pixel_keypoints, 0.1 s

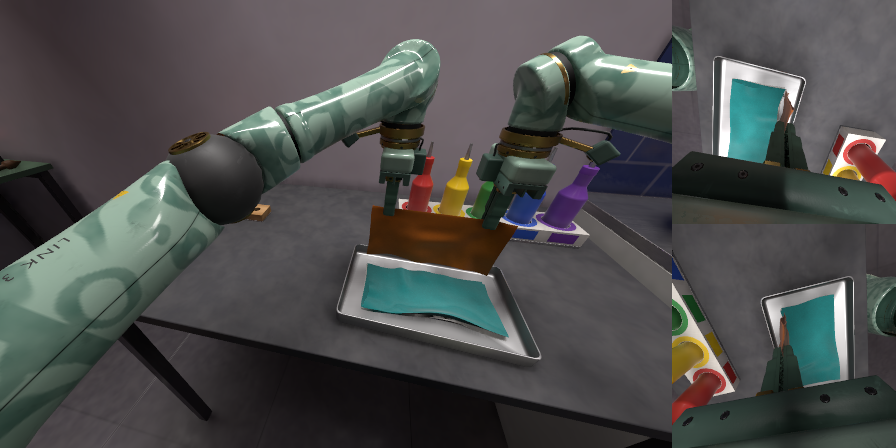R 275 -6 401, 0 83 56, -25 54 -80, 2. L 104 -32 437, 0 82 57, 25 -55 80, 2. Base. Camera 1233, 0 -82 -57

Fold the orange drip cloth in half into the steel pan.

R680404527650497517652505529 L562391526552475527552486517 B500500500
